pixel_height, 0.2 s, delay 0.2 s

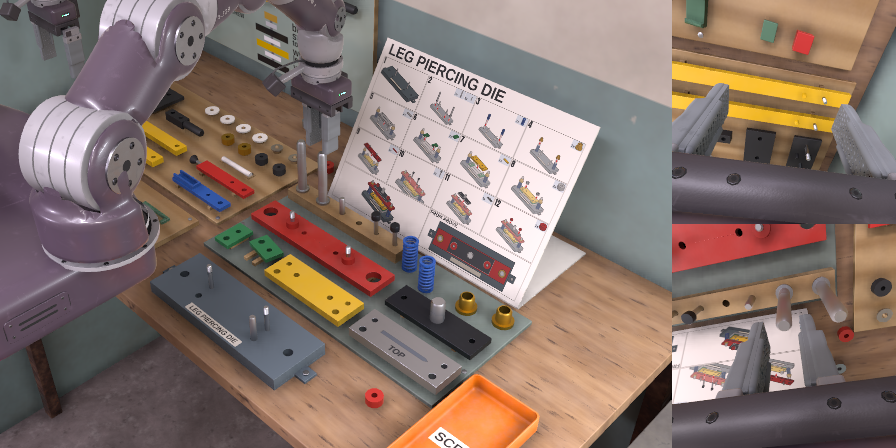R -27 788 1251, 0 100 -1, -70 0 71, 29. L -519 771 1507, 0 100 0, -71 0 71, 94. Base. Camera 934, 0 61 79, 100 0 0

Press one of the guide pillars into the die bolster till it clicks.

R321148129500500500500 L062060163 B500500500
